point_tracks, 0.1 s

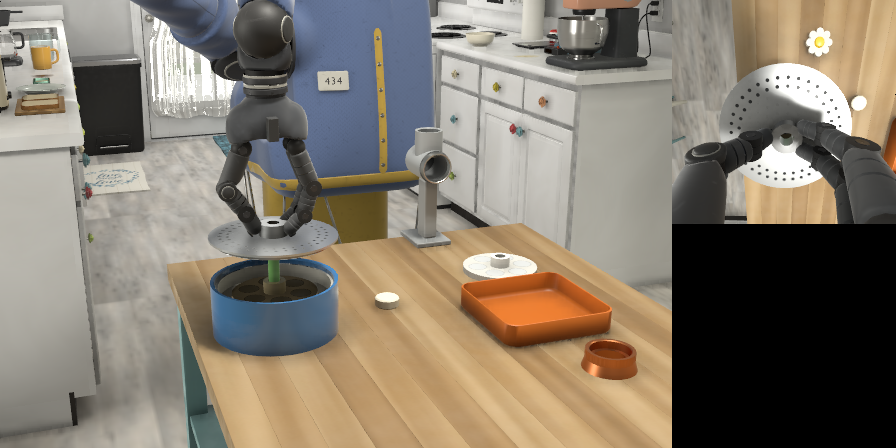R -92 -6 1235, 2 95 30, 97 -9 24, 27, tips 0 -24 176, 15 25 177, -15 25 178. Camera 538, -1 -95 -31
0: (266.4, 135.0, 1.199)
1: (253.3, 220.3, 1.229)
2: (286.1, 217.3, 1.241)
3: (0.000, -0.024, 0.176)
4: (0.015, 0.025, 0.177)
5: (-0.015, 0.025, 0.178)

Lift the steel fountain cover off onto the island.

0: (266.7, 128.9, 1.195)
1: (258.6, 214.1, 1.228)
2: (281.0, 212.1, 1.236)
3: (0.000, 0.003, 0.163)
4: (0.015, 0.001, 0.169)
5: (-0.015, 0.002, 0.169)
